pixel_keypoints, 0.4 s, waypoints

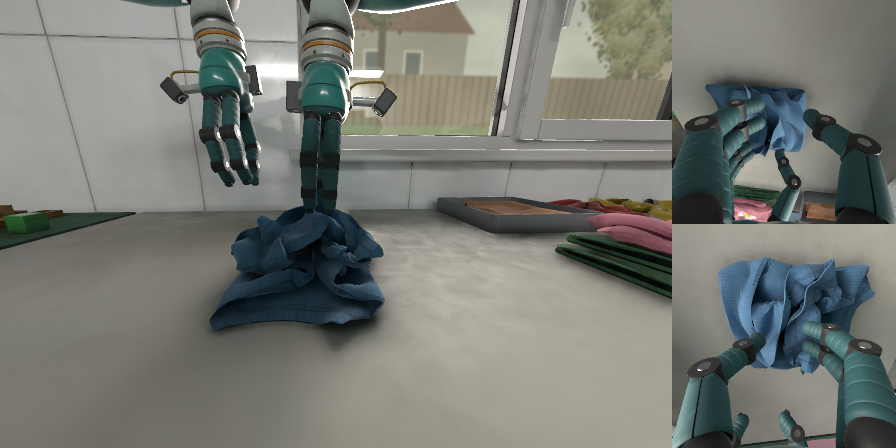R -19 -35 292, -6 98 20, 0 20 -98, 39, tips 0 -28 146, 12 27 147, -12 27 147. L -129 -71 317, 12 98 17, 0 -17 99, 40, tips 0 29 146, 12 -28 147, -12 -28 147. Base. Head 0 15. Camera 913, 0 -97 -26

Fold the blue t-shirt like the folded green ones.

R489334518486475509483483527t500501500i500500500m500500500 L389289493416427514397427503t500501500i500499500m500500500 B500500500 E501500
